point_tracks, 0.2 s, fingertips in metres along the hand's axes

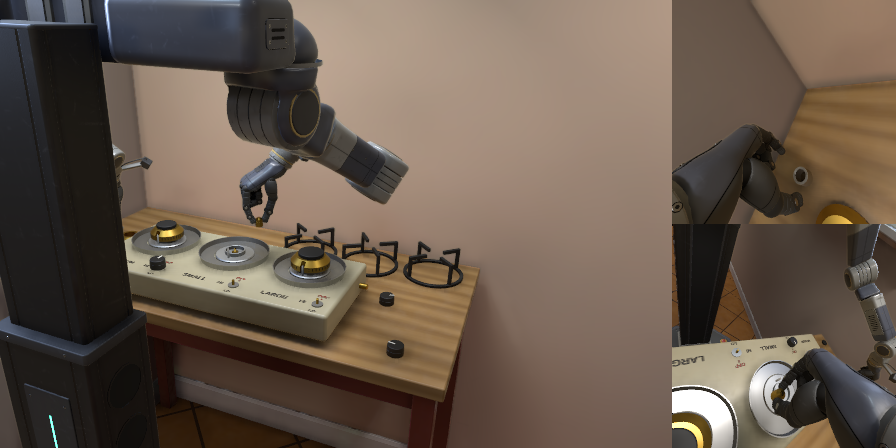R -179 -15 1223, -3 93 37, -95 9 -30, 4, tips 15 34 124, 16 61 125, 7 45 63, -10 43 56, -22 42 51. L -649 -30 1550, -3 93 37, 49 34 -80, 39, tips 15 -9 124, 15 -84 126, 6 -44 74, -10 -40 66, -22 -40 59. Base. Camera 637, 3 -93 -37
0: (256.7, 166.7, 1.179)
1: (263.1, 216.2, 1.227)
2: (253.0, 217.1, 1.219)
3 thumb: (0.015, 0.034, 0.124)
4 index: (0.016, 0.061, 0.125)
5 middle: (0.007, 0.045, 0.063)
6 ring: (-0.010, 0.043, 0.056)
7 little: (-0.022, 0.042, 0.051)
10: (110.2, 173.9, 1.505)
11: (116.9, 216.3, 1.527)
12: (113.8, 209.8, 1.574)
13 thumb: (0.015, -0.009, 0.124)
14 index: (0.015, -0.084, 0.126)
15 middle: (0.006, -0.044, 0.074)
16 ring: (-0.010, -0.040, 0.066)
17 little: (-0.022, -0.040, 0.059)
base: (0.000, 0.000, 0.000)

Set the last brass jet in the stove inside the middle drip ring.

0: (238.0, 168.3, 1.200)
1: (244.1, 216.6, 1.249)
2: (235.7, 217.6, 1.242)
3 thumb: (0.016, 0.048, 0.119)
4 index: (0.018, 0.048, 0.121)
7 little: (-0.021, 0.041, 0.051)
10: (110.2, 173.8, 1.505)
11: (116.8, 216.2, 1.526)
12: (113.8, 209.7, 1.574)
